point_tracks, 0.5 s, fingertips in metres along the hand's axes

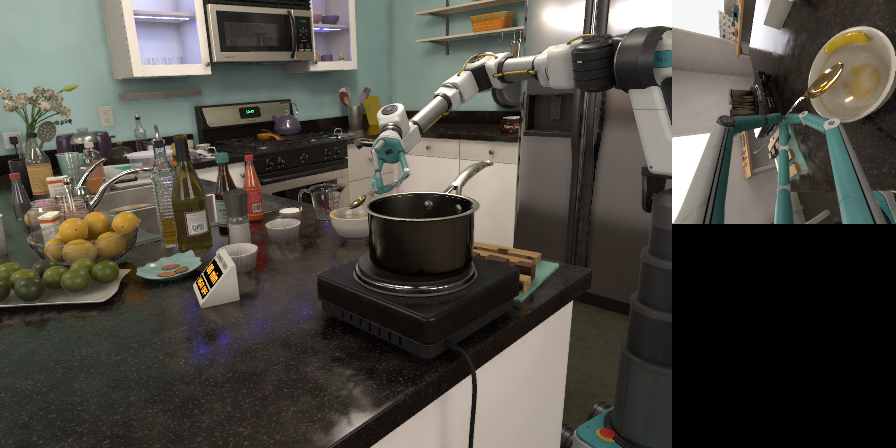R 108 -82 1125, -17 69 -70, 51 67 54, 0, tips 0 -8 198, 3 2 199, -4 2 199. Base. Camera 371, -5 -96 -28
0: (386.4, 156.8, 1.209)
1: (379.4, 184.6, 1.119)
2: (383.4, 190.7, 1.130)
3 thumb: (0.000, -0.008, 0.198)
4 index: (0.003, 0.002, 0.199)
5 middle: (-0.004, 0.002, 0.199)
base: (0.000, 0.000, 0.000)

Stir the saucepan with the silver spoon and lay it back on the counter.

0: (380.6, 166.0, 1.207)
1: (371.1, 194.3, 1.117)
2: (379.2, 204.9, 1.138)
3 thumb: (0.000, 0.006, 0.192)
4 index: (-0.019, -0.010, 0.188)
5 middle: (0.017, -0.009, 0.189)
